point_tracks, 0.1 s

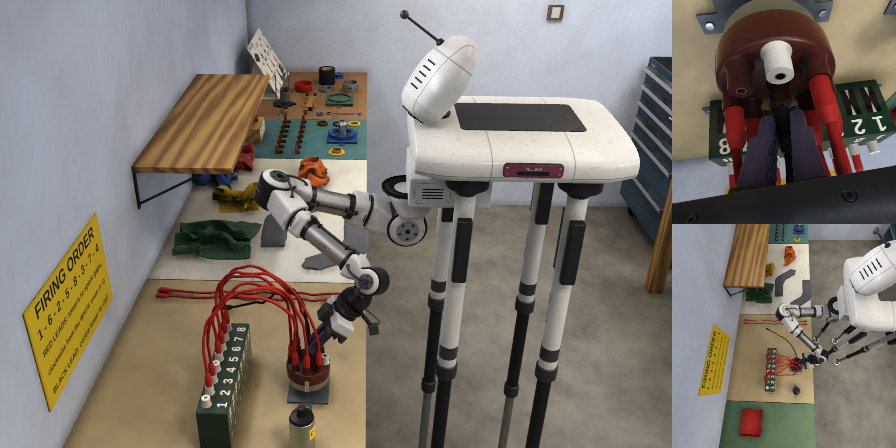R -59 290 1658, -63 71 30, 14 48 -87, 12. Base. Camera 1202, 0 -87 -49
0: (342.5, 310.8, 1.623)
1: (309.7, 340.7, 1.672)
2: (311.1, 349.3, 1.644)
base: (0.000, 0.000, 0.000)

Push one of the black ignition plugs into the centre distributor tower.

0: (341.5, 314.4, 1.627)
1: (309.9, 346.1, 1.673)
2: (310.8, 351.6, 1.655)
